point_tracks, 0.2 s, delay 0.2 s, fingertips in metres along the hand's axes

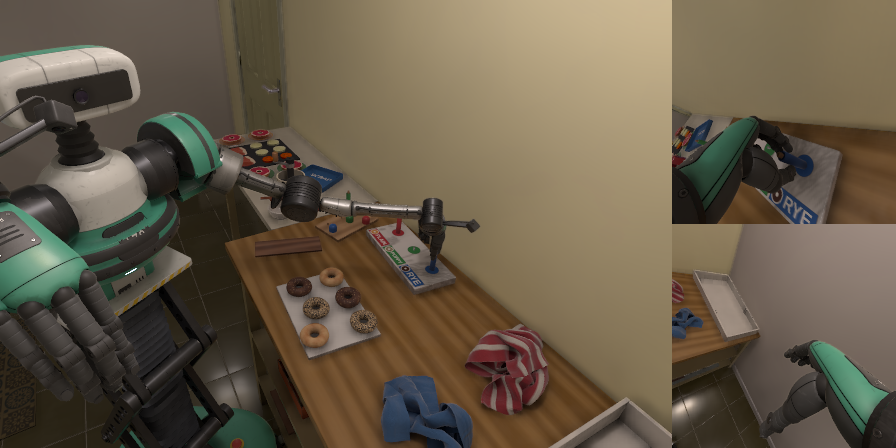R -233 106 390, 0 84 55, 85 29 -44, 96, tips 15 -12 123, 21 106 124, 4 106 125, -13 107 122, -28 104 102. L 286 84 1238, 0 83 56, -32 53 -78, 18, tips 15 -30 124, 24 -64 126, 7 -64 126, -10 -40 65, -21 -39 58. Base. Camera 841, 0 -83 -55
0: (29.8, 230.6, 0.324)
1: (46.3, 314.1, 0.415)
2: (120.8, 366.2, 0.364)
3 thumb: (0.015, -0.012, 0.123)
4 index: (0.021, 0.106, 0.124)
5 middle: (0.004, 0.106, 0.125)
6 ring: (-0.013, 0.107, 0.122)
7 little: (-0.028, 0.104, 0.102)
10: (438.8, 217.3, 1.171)
11: (432.3, 255.6, 1.223)
12: (434.2, 247.9, 1.253)
13 thumb: (0.015, -0.030, 0.124)
14 index: (0.024, -0.064, 0.126)
15 middle: (0.007, -0.064, 0.126)
16 ring: (-0.010, -0.040, 0.065)
17 little: (-0.021, -0.039, 0.058)
base: (0.000, 0.000, 0.000)

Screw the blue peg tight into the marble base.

0: (29.7, 230.4, 0.324)
1: (46.2, 313.9, 0.415)
2: (120.7, 366.0, 0.365)
10: (439.2, 217.2, 1.170)
11: (432.5, 255.2, 1.223)
12: (434.2, 248.1, 1.251)
13 thumb: (0.015, -0.032, 0.125)
14 index: (0.024, -0.060, 0.126)
15 middle: (0.007, -0.060, 0.126)
16 ring: (-0.010, -0.040, 0.066)
17 little: (-0.021, -0.039, 0.059)
